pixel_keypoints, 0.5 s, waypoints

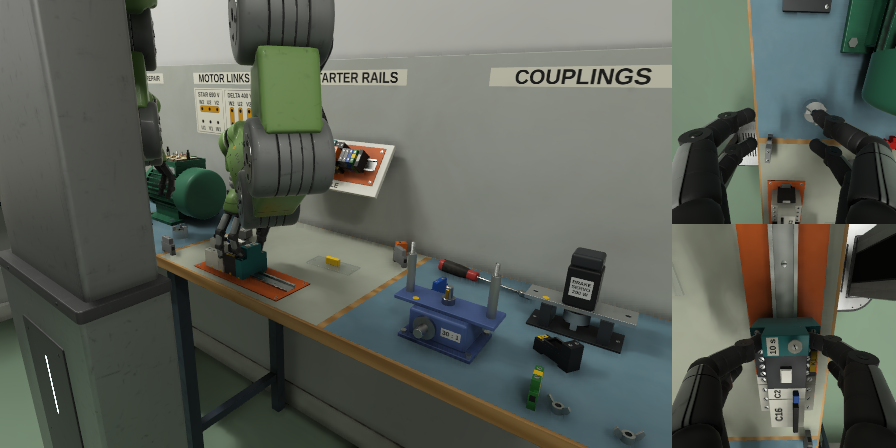R -217 55 1035, -1 95 31, -62 23 -75, 37, tips 19 -25 145, 18 29 146, -18 59 148, -18 -58 148. L -530 -84 1229, -2 95 30, 62 -23 75, 61, tips 19 38 147, 18 -39 147, -18 -39 147, -18 38 147. Base. Camera 439, 1 -95 -30

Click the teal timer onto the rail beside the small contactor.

R407461499417530493403536504t500538481i500447470m500500500r500500500 L312393501331452504302460499t500500500i500499500m500500500r500500500 B500500500
